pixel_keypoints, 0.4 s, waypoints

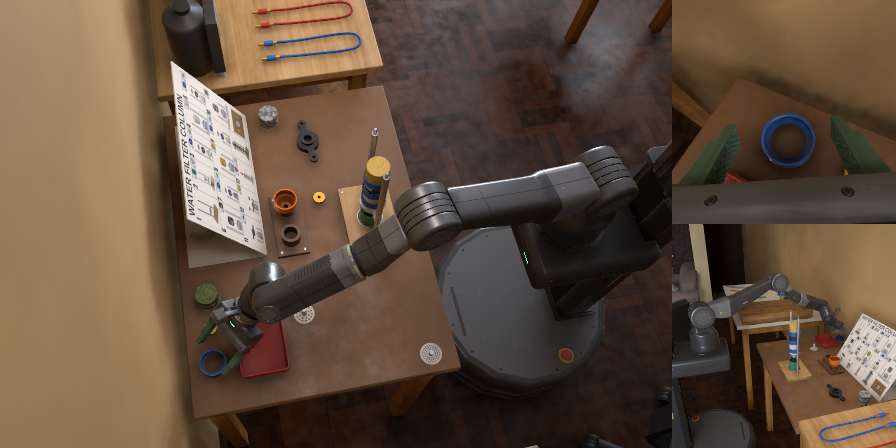R -267 286 1436, -57 72 40, -66 -69 31, 81. Base. Camera 1499, 3 -43 -90

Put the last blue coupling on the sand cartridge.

R404652532 B500500500
